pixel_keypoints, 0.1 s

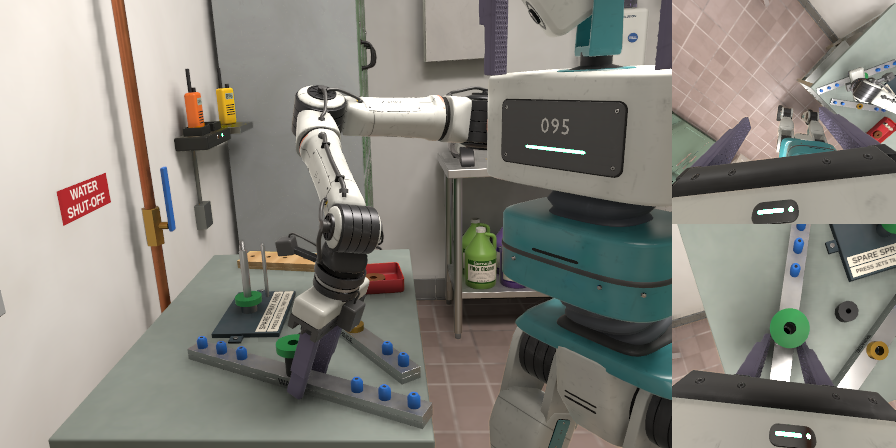R -42 230 824, -24 87 44, 52 -26 82, 50. L 196 -138 457, 6 96 28, -72 -15 67, 128. Base. Camera 459, -6 -96 -27

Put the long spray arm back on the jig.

R490632500468733525475723476 L744085500 B500500500
